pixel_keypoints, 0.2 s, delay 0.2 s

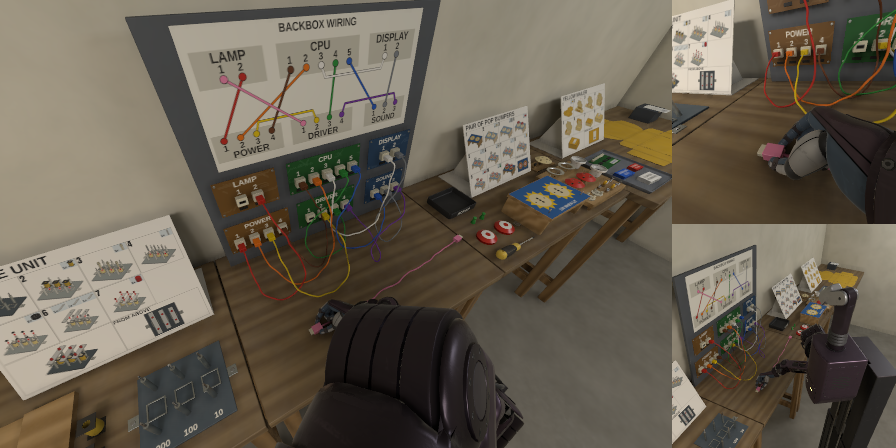R -41 275 735, -66 72 23, -48 -63 61, 7, tips 13 26 104, 13 54 105, 5 37 55, -8 33 50, -18 33 45. Base. Head -65 43. Camera 1578, 0 -73 -68

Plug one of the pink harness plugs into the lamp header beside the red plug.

R518596446487640462485631458t501511497i502489497m500501498r500501498l500501499 B500500500
